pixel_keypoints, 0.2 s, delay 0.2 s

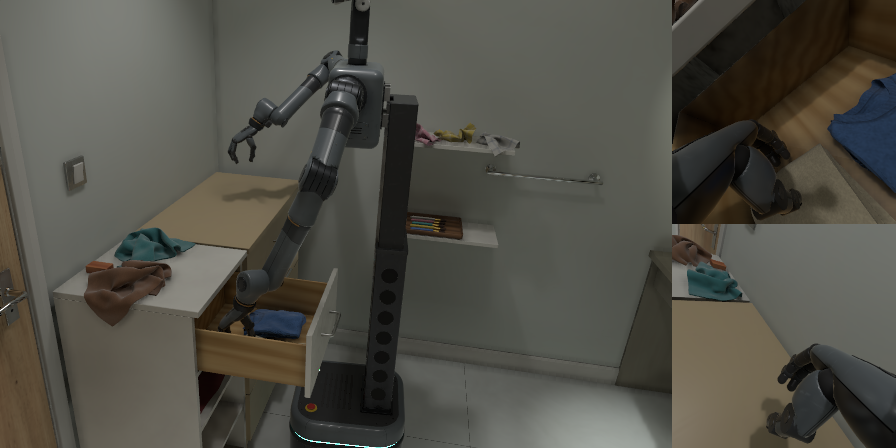R -375 -264 2146, 0 92 39, -97 10 -23, 41, tips 17 18 124, 26 76 125, 6 76 125, -15 76 121. L -284 355 1588, 26 91 32, 95 -18 -25, 43, tips 17 -17 123, 26 -76 125, 6 -76 124, -15 -76 121. Base. Camera 1735, 5 -92 -38

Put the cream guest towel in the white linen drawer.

R405358500414401499402403501t500500500i500500500r500500500 L394622499413672501397674499t500500500i500500500m500500500r500499500 B500500500
